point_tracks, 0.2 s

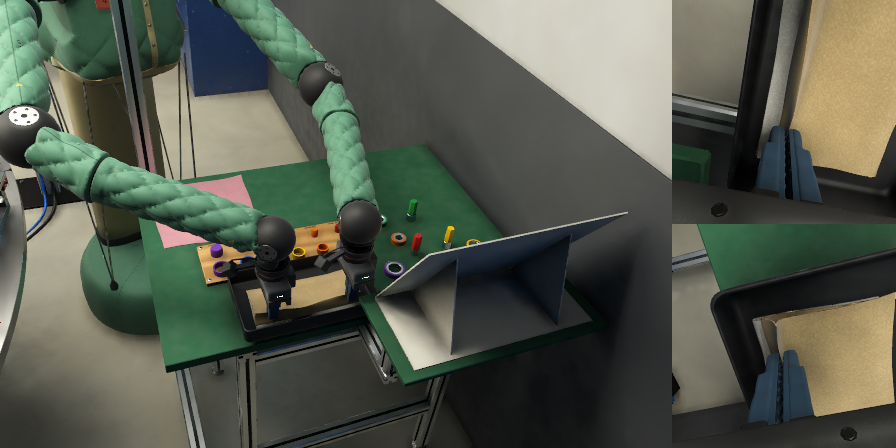R -135 187 1244, -7 76 64, -35 -62 70, 2. L 34 155 1300, -7 76 64, -35 -62 70, 2. Base. Camera 1771, 7 -76 -64
0: (271.6, 270.7, 1.166)
1: (272.8, 314.5, 1.236)
2: (270.0, 306.9, 1.251)
10: (354.9, 253.5, 1.223)
11: (348.3, 289.4, 1.308)
12: (351.9, 296.4, 1.292)
base: (0.000, 0.000, 0.000)

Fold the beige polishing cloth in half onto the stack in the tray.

0: (271.6, 270.7, 1.166)
1: (273.8, 317.1, 1.230)
2: (269.0, 304.4, 1.256)
10: (354.9, 253.4, 1.223)
11: (347.0, 287.1, 1.313)
12: (353.1, 298.8, 1.287)
